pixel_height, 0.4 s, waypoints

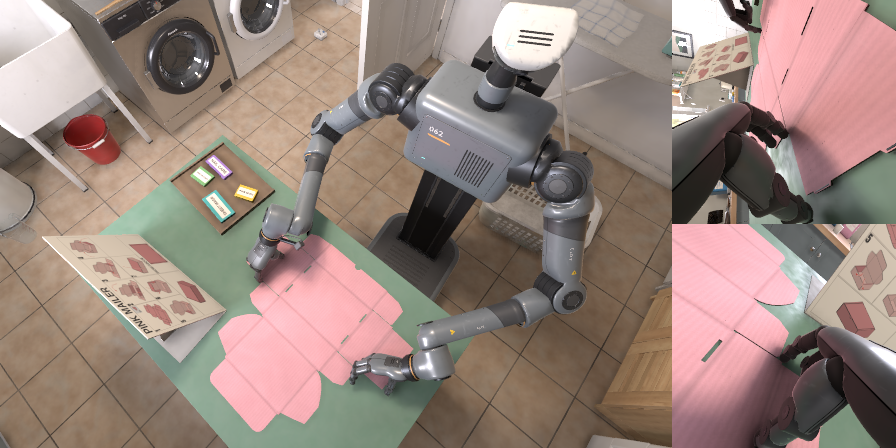R -222 1105 368, 6 100 5, -72 8 -69, 57, tips 17 -4 124, 28 96 125, 6 44 75, -13 40 67. L 93 1105 32, -32 79 -52, 87 4 -49, 81, tips 17 2 124, 28 -96 125, 6 -95 125, -17 -96 121. Base. Camera 1124, -1 91 42, 100 1 0

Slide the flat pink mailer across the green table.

R281253016502500499499t500500500i500497501m500500500r500500500 L385364014500501498499t500500500i500503500r500499500 B500500500
